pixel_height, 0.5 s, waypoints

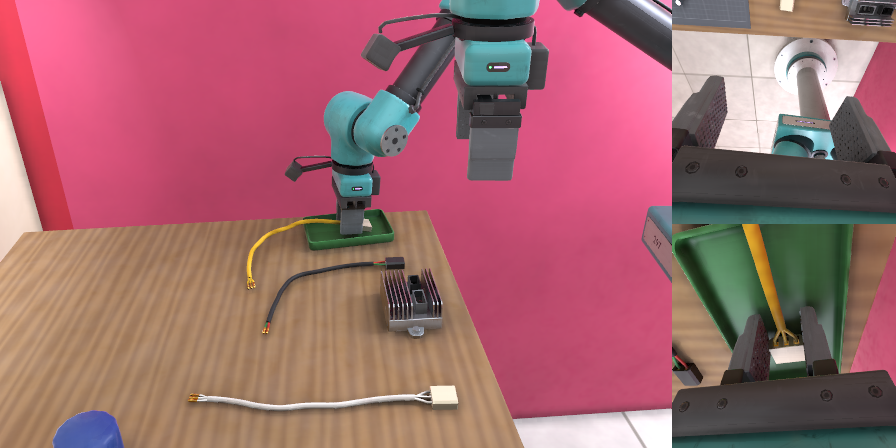R 7 526 996, -7 100 -1, -17 0 99, 30. L 133 221 567, 0 100 0, 7 0 100, 94. Camera 548, -1 47 88, 100 3 0

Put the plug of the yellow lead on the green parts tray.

R349221023499500500519 L482144328
